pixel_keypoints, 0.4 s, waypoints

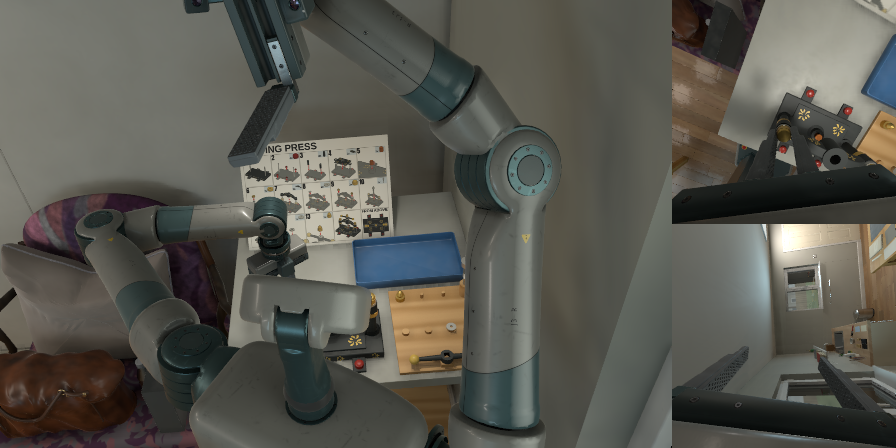R -90 -112 464, -16 60 -79, 29 79 54, 128. L -117 183 1491, 8 75 65, 81 -42 40, 25. Base. Camera 2119, -7 -75 -66

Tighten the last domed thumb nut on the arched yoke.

R419188500 L443560500459607501439623498 B500500500
